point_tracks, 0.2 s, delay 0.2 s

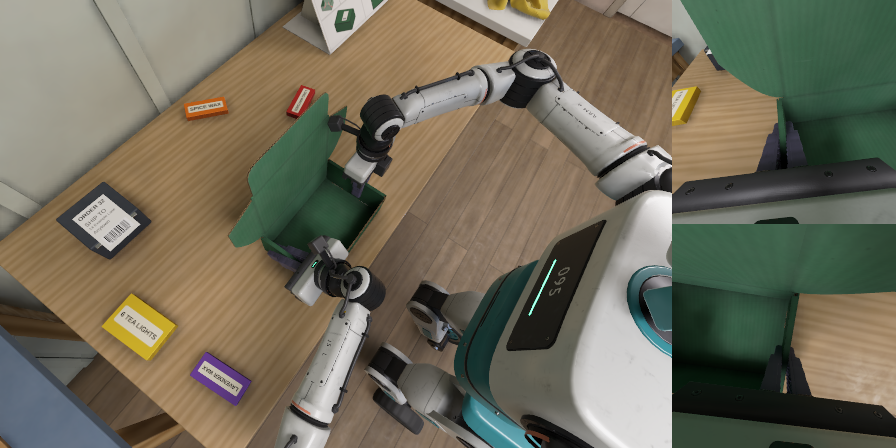R 56 -86 807, -9 38 92, 56 -74 37, 9. L -132 63 729, -69 -18 71, 56 -74 36, 9. Base. Camera 743, 9 -39 -92
0: (366.5, 161.3, 0.697)
1: (354.6, 192.4, 0.802)
2: (360.8, 184.3, 0.812)
10: (309.9, 265.7, 0.644)
11: (280.0, 246.4, 0.734)
12: (272.0, 256.3, 0.724)
base: (0.000, 0.000, 0.000)

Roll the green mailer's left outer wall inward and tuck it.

0: (366.3, 161.5, 0.697)
1: (355.5, 191.2, 0.804)
2: (359.8, 185.5, 0.811)
10: (309.8, 267.7, 0.660)
11: (280.6, 248.6, 0.749)
12: (272.6, 258.4, 0.739)
